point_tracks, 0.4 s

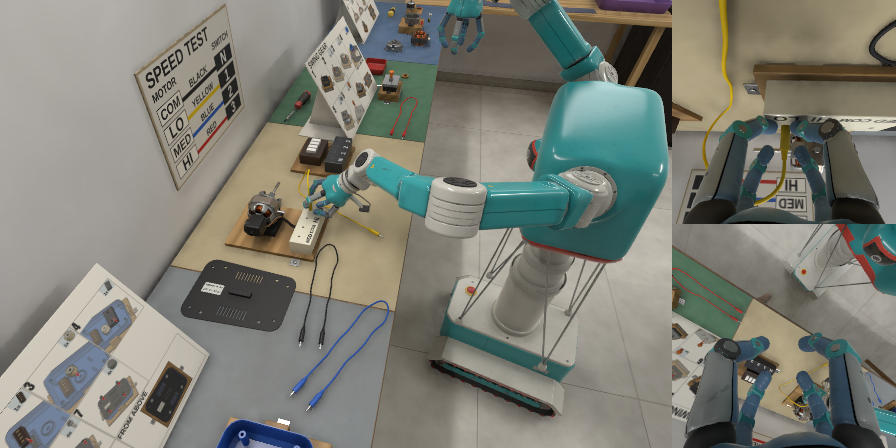R 314 -460 1067, 1 70 71, -44 64 -63, 46, tips 0 -30 124, 30 0 123, 0 30 123, -30 0 123. L -57 -52 1108, -66 37 65, 32 92 -20, 30, tips 0 18 122, 19 0 123, 0 -25 122, -26 0 122. Base. Camera 823, -1 -70 -71
0: (467.0, -7.1, 0.981)
1: (460.2, 39.4, 1.087)
2: (453.5, 49.0, 1.046)
3: (0.000, -0.030, 0.124)
4: (0.030, 0.000, 0.123)
5: (0.000, 0.030, 0.123)
6: (-0.030, 0.000, 0.123)
10: (344.0, 184.2, 1.030)
11: (316.6, 212.3, 1.103)
12: (310.7, 195.2, 1.113)
13: (0.000, 0.018, 0.122)
14: (0.019, 0.000, 0.123)
15: (0.000, -0.025, 0.122)
16: (-0.026, 0.000, 0.122)
base: (0.000, 0.000, 0.000)

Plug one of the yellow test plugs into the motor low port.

0: (467.0, -7.0, 0.981)
1: (460.2, 39.5, 1.088)
2: (453.5, 49.1, 1.046)
10: (346.2, 182.5, 1.024)
11: (319.7, 214.4, 1.095)
12: (311.3, 190.2, 1.109)
13: (0.000, 0.034, 0.123)
14: (0.032, 0.000, 0.123)
15: (0.000, -0.030, 0.124)
16: (-0.030, 0.000, 0.123)
